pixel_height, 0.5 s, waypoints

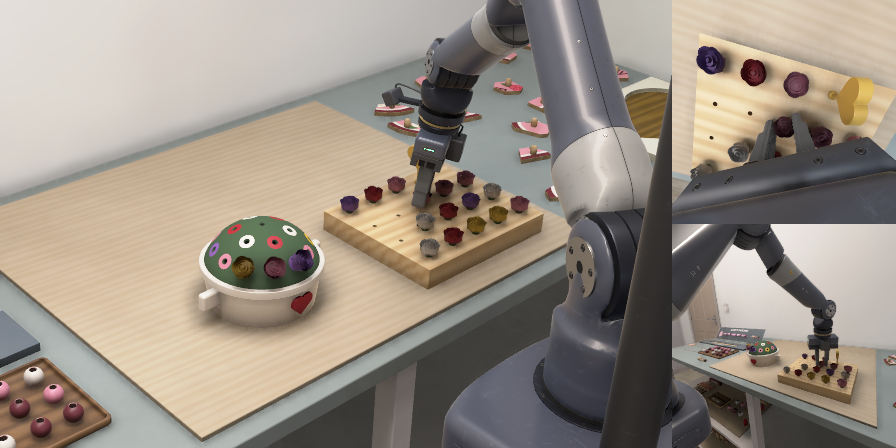R 161 820 1536, -13 99 4, 26 0 97, 25. Base. Camera 881, 2 50 87, 100 -3 0

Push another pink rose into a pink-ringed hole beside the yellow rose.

R421184077500500500491 B500500500
